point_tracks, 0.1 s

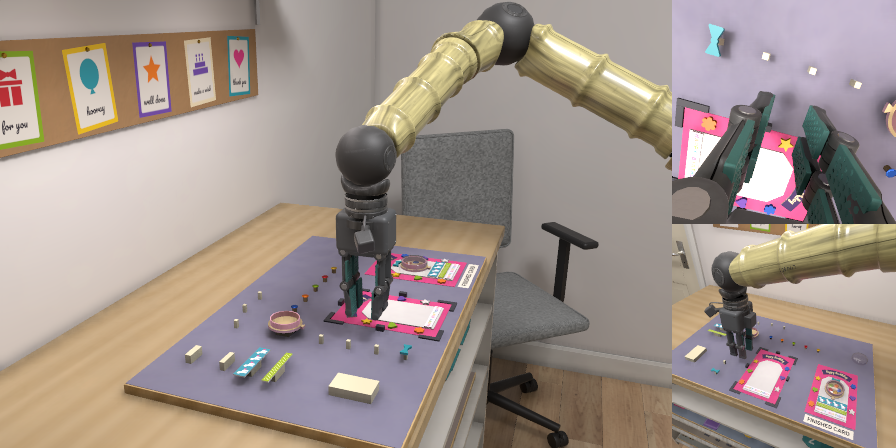R 48 120 977, 2 95 32, -93 -10 35, 29. Camera 498, -1 -95 -31
0: (365.3, 227.1, 0.939)
1: (380.7, 302.2, 0.968)
2: (351.1, 297.9, 0.985)

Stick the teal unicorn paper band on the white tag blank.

0: (338.2, 233.8, 0.915)
1: (354.3, 310.7, 0.944)
2: (324.4, 305.9, 0.961)
